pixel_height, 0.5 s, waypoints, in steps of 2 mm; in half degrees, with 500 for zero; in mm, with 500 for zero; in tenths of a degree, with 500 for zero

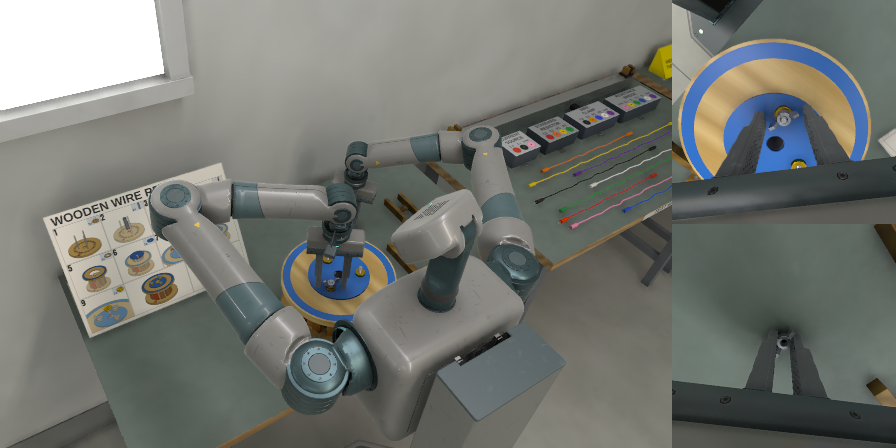R 142 1250 1301, 0 100 0, 95 0 -30, 18. L 74 1090 923, 0 100 0, -100 0 2, 50. Base. Camera 2115, 5 69 72, 100 -8 0

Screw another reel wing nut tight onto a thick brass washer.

R349222432500500500490 L330281513500349500500 B500500500
